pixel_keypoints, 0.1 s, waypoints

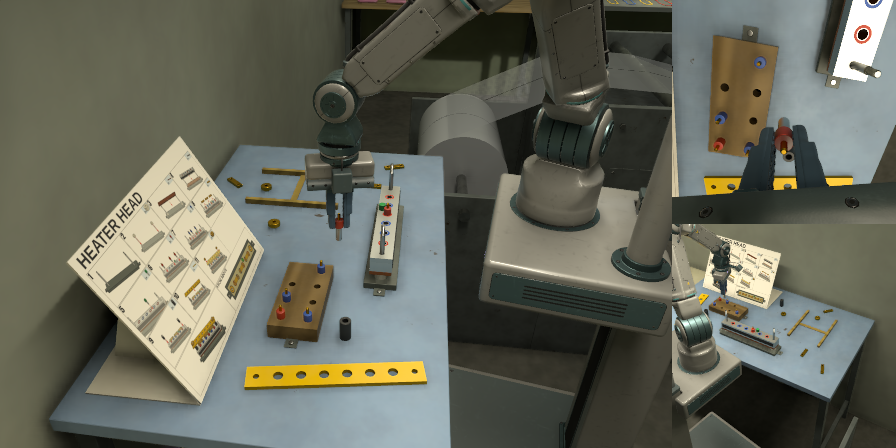R 5 -7 989, 0 85 53, 99 -6 10, 14. Base. Camera 702, -1 -84 -54

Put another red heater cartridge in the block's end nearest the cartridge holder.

R529360527522453526534453524
